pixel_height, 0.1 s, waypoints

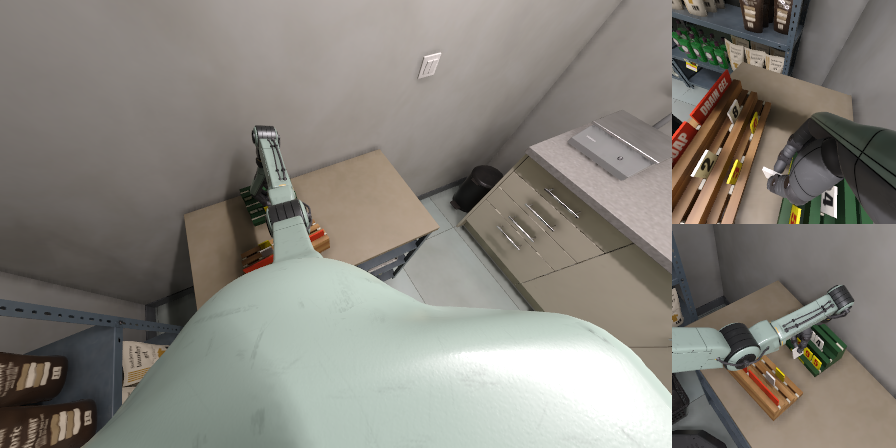R -239 745 510, 43 88 -19, -88 36 -31, 0, tips 24 35 149, 27 55 143, 7 43 87, -12 40 81. Camera 889, 0 87 49, 100 0 0

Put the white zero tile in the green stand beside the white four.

R277199149503474496500t501502499i500497499m500500500r500500500
